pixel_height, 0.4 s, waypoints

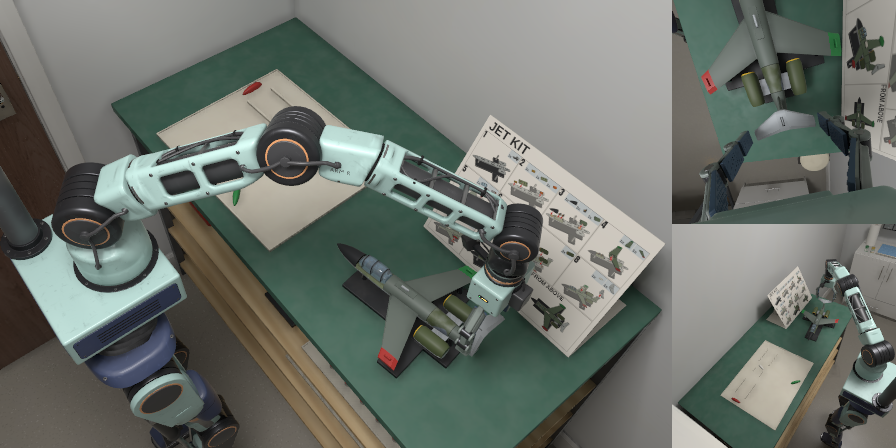R 272 1048 561, 1 100 0, 69 0 73, 110. Base. Camera 1203, 0 80 60, 100 0 0

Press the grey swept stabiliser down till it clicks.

R480320161500500501500
